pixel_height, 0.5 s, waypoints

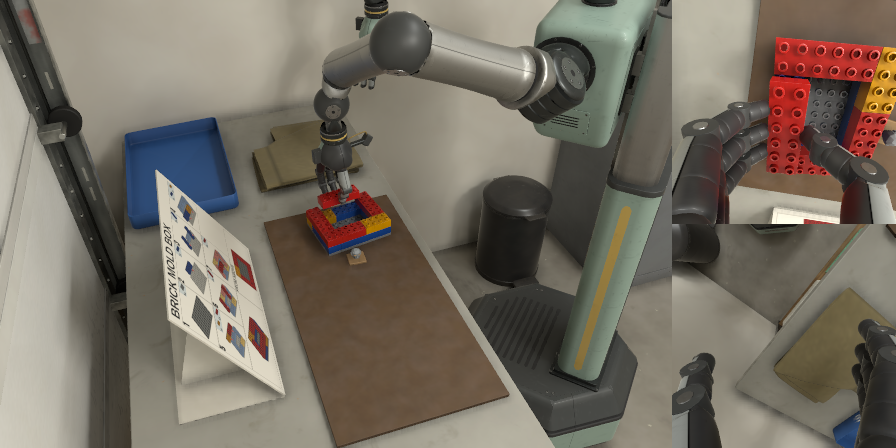R 70 704 1486, 0 100 0, -52 0 -85, 126, tips 0 -75 145, 23 74 147, 0 74 147, -23 74 147. L -43 850 1151, 0 100 1, 42 1 -91, 25, tips 0 23 144, 23 -20 147, 0 -20 147, -23 -20 147. Base. Camera 938, -4 64 77, 100 6 0

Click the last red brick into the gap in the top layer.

R376069233 L337194080498500512485t500467483i500520493m500518493r500519493 B500500500
